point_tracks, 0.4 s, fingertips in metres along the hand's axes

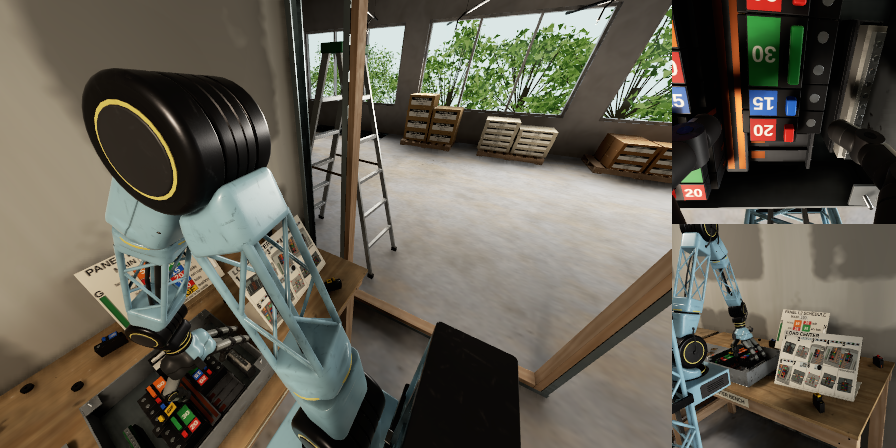R -376 432 653, 3 80 60, 52 -53 67, 92, tips 0 -66 172, 30 124 157, 0 49 177, -30 124 157. Base. Camera 836, 0 -83 -56
0: (188.4, 352.7, 0.581)
1: (187.5, 390.8, 0.616)
2: (222.5, 353.6, 0.690)
3 thumb: (0.000, -0.066, 0.172)
4 index: (0.030, 0.124, 0.157)
5 middle: (0.000, 0.049, 0.177)
6 ring: (-0.030, 0.124, 0.157)
base: (0.000, 0.000, 0.000)

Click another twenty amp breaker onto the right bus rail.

0: (180.6, 346.6, 0.556)
1: (179.1, 388.0, 0.588)
2: (218.4, 347.4, 0.668)
3 thumb: (0.000, -0.072, 0.170)
5 middle: (0.000, 0.050, 0.178)
6 ring: (-0.030, 0.125, 0.157)
